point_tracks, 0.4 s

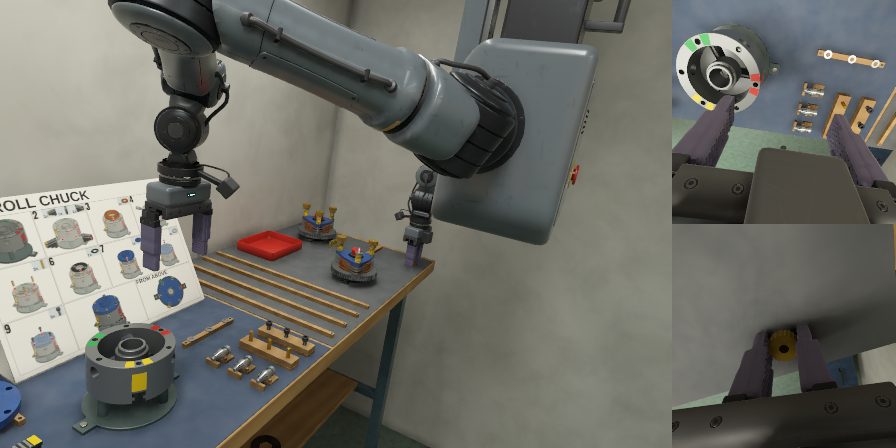R 248 123 1531, -14 95 28, 62 -14 77, 26. L -265 50 784, -14 95 28, 48 -18 86, 94. Base. Camera 1376, 14 -95 -28
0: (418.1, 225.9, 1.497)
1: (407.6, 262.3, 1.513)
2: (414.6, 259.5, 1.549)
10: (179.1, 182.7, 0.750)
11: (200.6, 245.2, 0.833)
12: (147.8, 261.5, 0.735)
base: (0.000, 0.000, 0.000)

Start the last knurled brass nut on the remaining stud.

0: (420.9, 207.3, 1.477)
1: (411.0, 244.2, 1.495)
2: (416.5, 242.0, 1.526)
10: (179.1, 182.6, 0.750)
11: (200.6, 245.1, 0.832)
12: (147.8, 261.4, 0.734)
